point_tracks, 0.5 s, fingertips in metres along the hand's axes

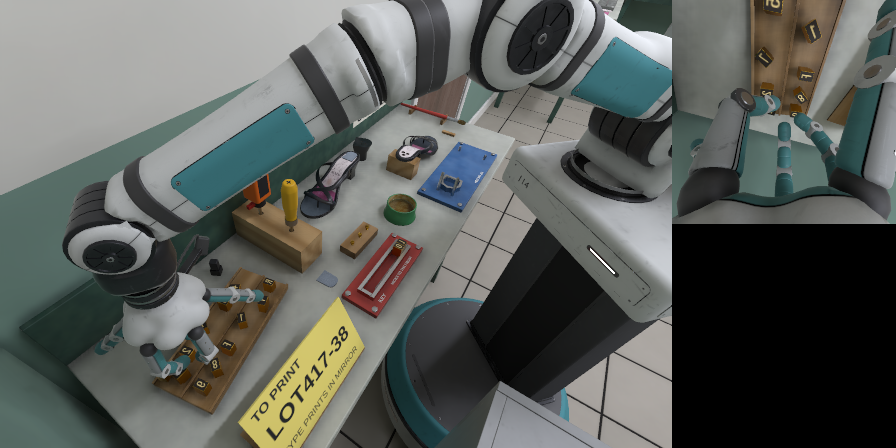R -216 179 503, -2 70 71, 39 66 -64, 26, tips 0 -21 146, 112 -37 129, 13 17 147, -12 17 147, -112 -36 130. Base. Camera 1379, 4 -71 -71
0: (161.0, 301.0, 0.418)
1: (187.0, 331.1, 0.518)
2: (190.7, 358.9, 0.489)
3 thumb: (0.000, -0.021, 0.146)
4 index: (0.112, -0.037, 0.129)
5 middle: (0.013, 0.017, 0.147)
6 ring: (-0.012, 0.017, 0.147)
7 little: (-0.112, -0.036, 0.130)
base: (0.000, 0.000, 0.000)

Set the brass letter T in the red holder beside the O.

0: (142.9, 324.9, 0.425)
1: (171.2, 350.7, 0.524)
2: (173.3, 379.8, 0.494)
4 index: (0.112, -0.036, 0.130)
5 middle: (0.013, 0.018, 0.147)
7 little: (-0.114, -0.037, 0.128)
